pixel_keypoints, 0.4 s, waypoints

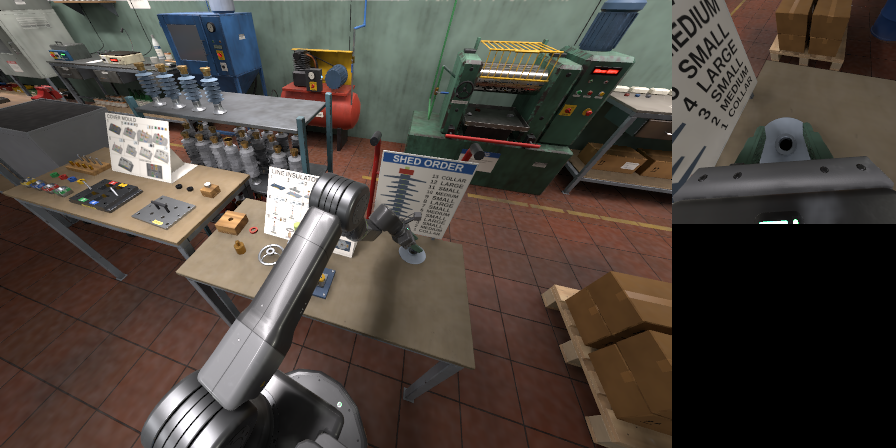R 327 80 906, 71 47 53, 5 71 -70, 52. Base. Head -62 45. Camera 763, 0 -71 -71

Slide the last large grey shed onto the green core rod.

R560518534574527531579548532 B500500500
